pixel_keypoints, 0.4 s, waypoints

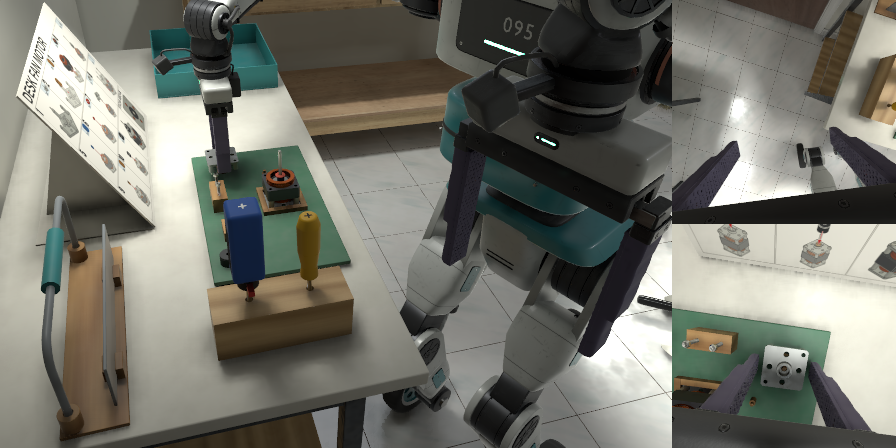R -219 -132 1159, -3 79 61, -27 -59 76, 72. L 155 55 512, -3 79 61, -66 -47 58, 128. Base. Camera 652, 3 -79 -61

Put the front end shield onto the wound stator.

R379309499387409506383381493 L716417500 B500500500
